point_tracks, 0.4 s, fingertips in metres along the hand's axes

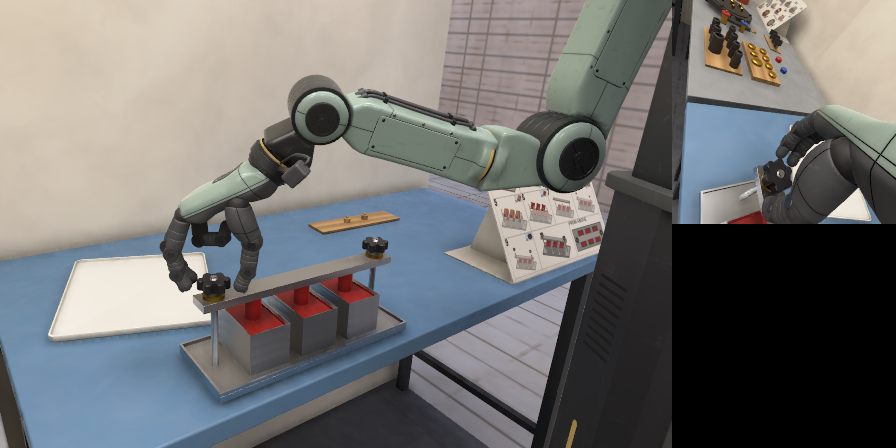R -163 72 670, -8 94 34, -100 -9 2, 52, tips 20 20 148, 31 92 150, 9 92 150, -13 49 79. Base. Camera 448, 6 -94 -33
0: (212.7, 190.7, 0.629)
1: (239.9, 279.4, 0.669)
2: (186.3, 274.2, 0.671)
3 thumb: (0.020, 0.020, 0.148)
4 index: (0.031, 0.092, 0.150)
5 middle: (0.009, 0.092, 0.150)
6 ring: (-0.013, 0.049, 0.079)
base: (0.000, 0.000, 0.000)

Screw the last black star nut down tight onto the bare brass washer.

0: (210.7, 190.4, 0.630)
1: (237.7, 274.4, 0.683)
2: (182.8, 280.2, 0.654)
3 thumb: (0.019, 0.020, 0.148)
